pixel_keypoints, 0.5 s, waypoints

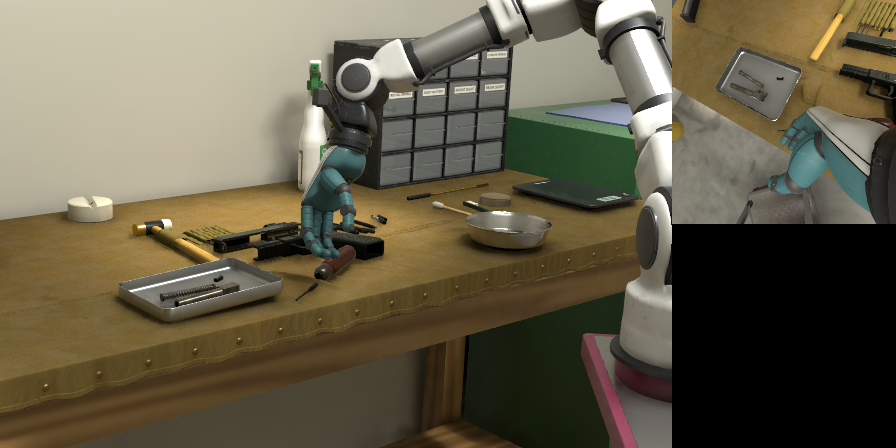R -4 17 1577, 18 79 -59, -60 56 57, 50, tips 15 14 124, 21 79 125, 4 80 125, -13 79 122. Camera 501, 3 -97 -25

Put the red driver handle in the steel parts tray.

R494403502524516540482526539t500500500i500501500m500500500r500500500
